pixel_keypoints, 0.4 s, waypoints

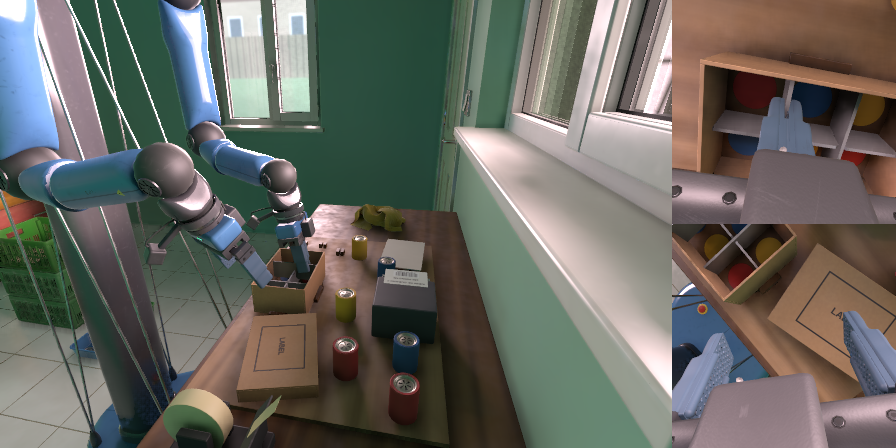R -162 79 632, 32 68 66, 74 25 -62, 94. L -77 101 847, 21 92 33, -20 37 -90, 1. Base. Camera 1282, -1 -92 -38

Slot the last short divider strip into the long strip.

R371496500 L454502508467573512468568504 B500500500
